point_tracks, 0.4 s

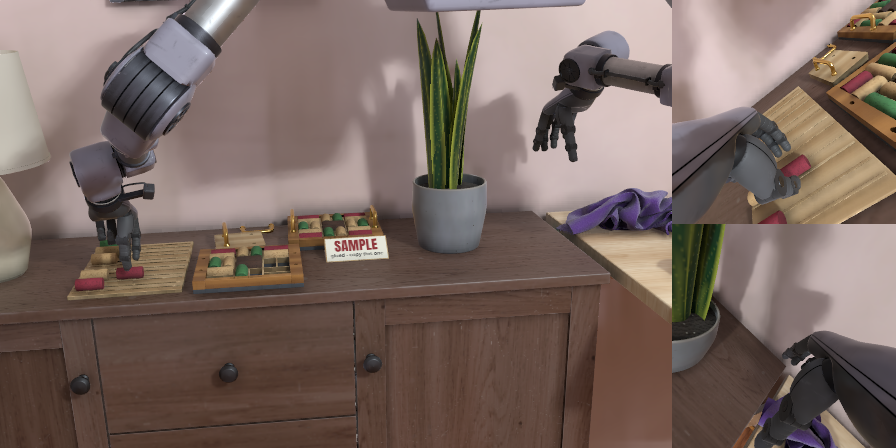R 444 -148 1508, 2 96 29, -28 -27 92, 96, tips 15 -12 123, 26 105 124, 5 106 125, -16 106 122, -40 102 103. L -382 63 1381, 4 96 29, 10 29 -95, 36, tips 16 -22 124, 23 -72 125, 5 -73 125, -11 -40 66, -27 -38 59. Base. Camera 499, -3 -96 -29
0: (559.4, 89.3, 1.473)
1: (571.9, 154.9, 1.454)
2: (540.0, 144.3, 1.561)
3: (0.015, -0.012, 0.123)
4: (0.026, 0.105, 0.124)
5: (0.005, 0.106, 0.125)
6: (-0.016, 0.106, 0.122)
7: (-0.040, 0.102, 0.103)
10: (120.2, 194.5, 1.346)
11: (125.6, 262.5, 1.355)
12: (130.6, 252.4, 1.408)
13: (0.016, -0.022, 0.124)
14: (0.023, -0.072, 0.125)
15: (0.005, -0.073, 0.125)
16: (-0.011, -0.040, 0.066)
17: (-0.027, -0.038, 0.059)
base: (0.000, 0.000, 0.000)

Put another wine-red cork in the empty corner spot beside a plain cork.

0: (559.7, 89.2, 1.473)
1: (572.1, 154.7, 1.454)
2: (540.1, 144.2, 1.561)
10: (120.6, 203.5, 1.351)
11: (126.3, 270.3, 1.364)
12: (130.3, 261.7, 1.409)
13: (0.015, -0.026, 0.124)
14: (0.023, -0.068, 0.125)
15: (0.005, -0.068, 0.125)
17: (-0.027, -0.038, 0.058)
